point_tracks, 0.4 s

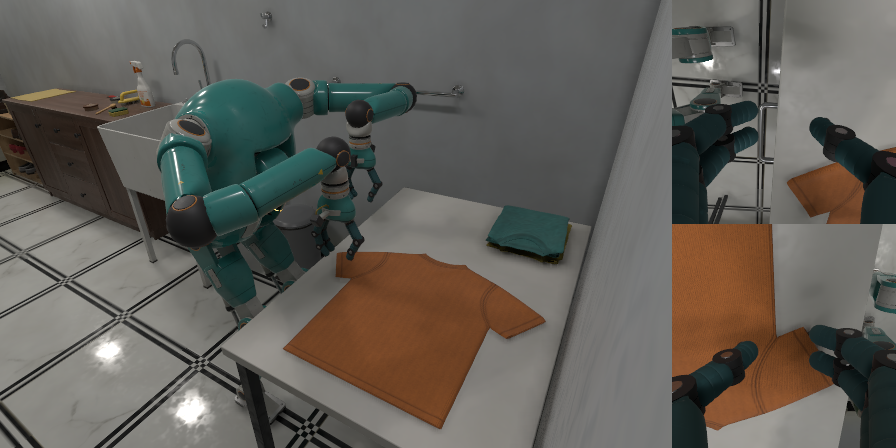R 7 62 952, 5 87 50, -85 -22 48, 40, tips 0 -29 146, 12 28 146, -12 28 146. L 73 -83 1191, 5 87 49, 85 22 -49, 40, tips 0 29 145, 12 -28 146, -12 -28 147. Base. Camera 1408, -6 -86 -50
0: (335.1, 203.7, 0.892)
1: (349.2, 253.3, 0.938)
2: (327.0, 246.7, 0.966)
3: (0.000, -0.029, 0.146)
4: (0.012, 0.028, 0.146)
5: (-0.012, 0.028, 0.146)
10: (359.3, 154.6, 1.133)
11: (369.5, 196.2, 1.177)
12: (351.4, 192.3, 1.206)
13: (0.000, 0.029, 0.145)
14: (0.012, -0.028, 0.146)
15: (-0.012, -0.028, 0.147)
base: (0.000, 0.000, 0.000)

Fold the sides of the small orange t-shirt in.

0: (335.0, 203.9, 0.892)
1: (349.0, 253.4, 0.937)
2: (326.9, 246.8, 0.966)
3: (0.000, -0.030, 0.146)
10: (359.3, 154.7, 1.133)
11: (369.5, 196.2, 1.177)
12: (351.3, 192.3, 1.206)
base: (0.019, -0.068, -0.007)
